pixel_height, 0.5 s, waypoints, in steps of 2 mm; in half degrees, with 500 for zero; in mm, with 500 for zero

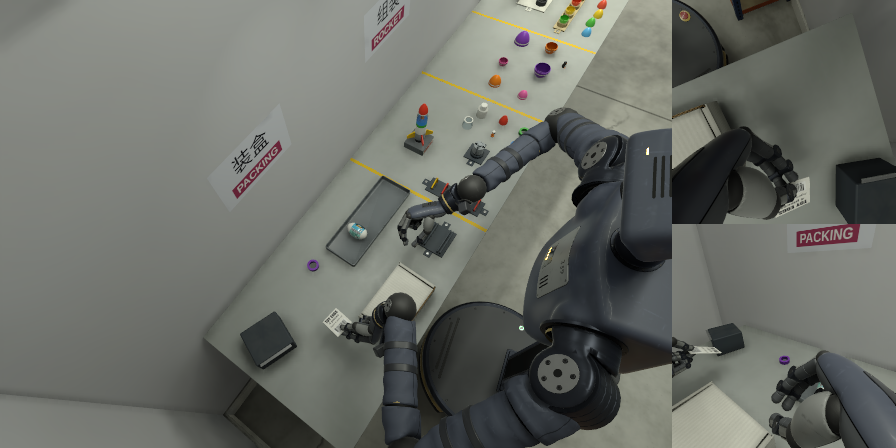R 119 1061 478, -31 75 -58, -94 -15 31, 9, tips 15 35 124, 23 59 125, 6 58 125, -9 40 66, -22 39 59. L -72 1097 242, -87 43 22, -35 -87 33, 0, tips 15 -41 124, 24 -54 125, 6 -52 125, -9 -41 58, -21 -41 53. Camera 2030, -8 89 46, 100 9 0

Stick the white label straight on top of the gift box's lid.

R395267471494466455499t500500500i500500500m500500500r500500500l500500500 L391298475481486482500t501490496i499504498m500506497r499499499l500499498
